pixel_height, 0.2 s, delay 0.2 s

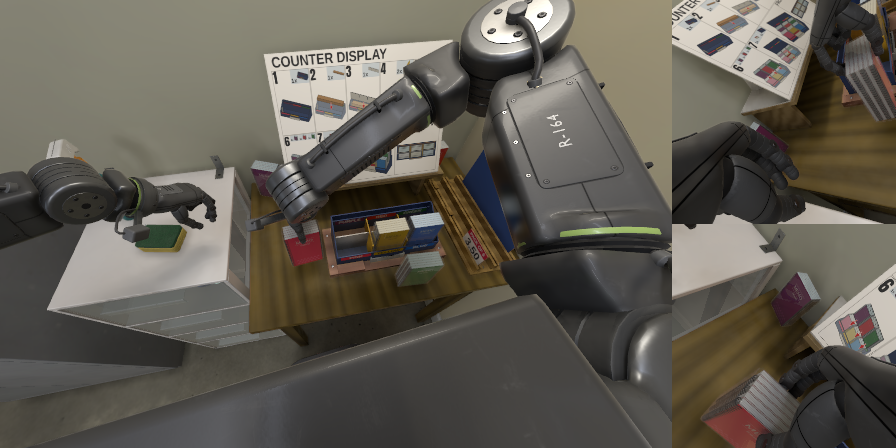R -79 449 272, 8 98 -20, -28 21 94, 34, tips 13 14 104, 19 61 106, 5 60 105, -8 34 49, -18 33 44. L -279 413 277, 0 100 0, -58 0 -82, 13, tips 13 -27 105, 20 -52 106, 5 -52 105, -8 -34 55, -18 -32 50. Base. Head -15 57. Camera 592, 0 84 54, 100 0 0

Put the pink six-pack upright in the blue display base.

R339212197498509499485t500515497i499492498m500493498r499501499l500501499 L203219179500500500501t500501500m499500500r500500500l500500499 B500500500 E501500
